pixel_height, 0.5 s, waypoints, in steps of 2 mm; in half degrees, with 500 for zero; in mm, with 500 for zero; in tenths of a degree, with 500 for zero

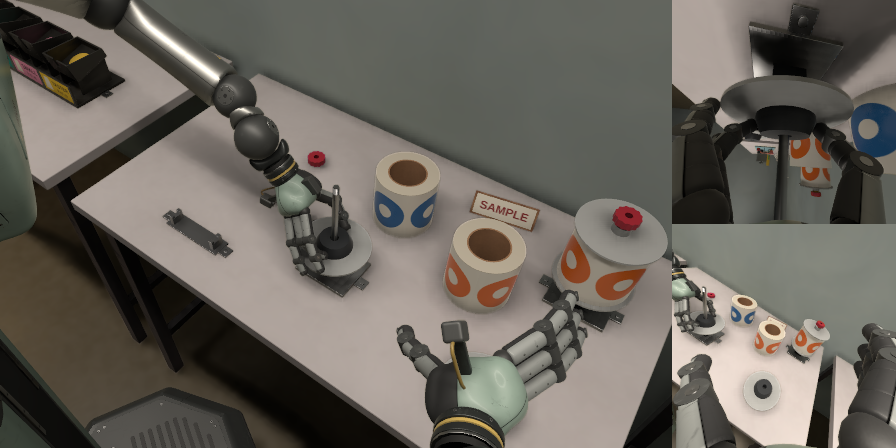R 163 521 320, 32 29 90, 88 -45 -17, 126, tips 0 -92 135, 23 89 137, 0 89 137, -23 89 137. L -7 794 671, 55 77 -32, 50 0 87, 64, tips 0 43 145, 23 -78 145, 0 -38 146, -23 -78 145. Base. Camera 1682, 0 75 66, 100 0 0

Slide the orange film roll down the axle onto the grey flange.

R468300544454490422500t500507505i500494504m500494504r500494504 L313213468500500501518t500511501i500486492m500491500r500486492 B500500500
